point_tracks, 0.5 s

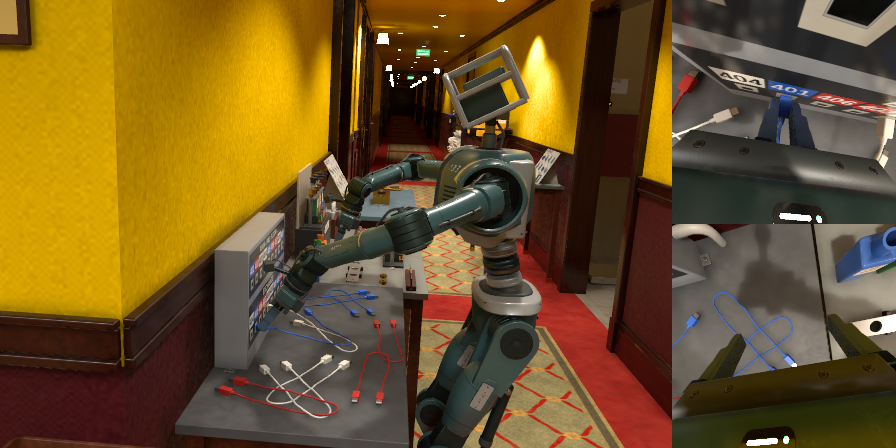R 0 71 2070, -37 90 22, 9 -20 98, 110. L -177 247 1547, -61 76 21, 9 -20 98, 15. Base. Camera 645, 4 -98 -20
0: (348.5, 211.6, 2.043)
1: (333.2, 249.3, 2.007)
2: (336.6, 240.0, 2.133)
10: (292.4, 286.9, 1.522)
11: (264.9, 320.5, 1.564)
12: (262.0, 325.4, 1.531)
base: (0.000, 0.000, 0.000)

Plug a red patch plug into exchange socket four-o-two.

0: (348.7, 211.6, 2.043)
1: (333.3, 249.3, 2.007)
2: (336.7, 239.9, 2.133)
10: (293.1, 286.1, 1.522)
11: (266.1, 318.7, 1.571)
12: (262.1, 325.7, 1.523)
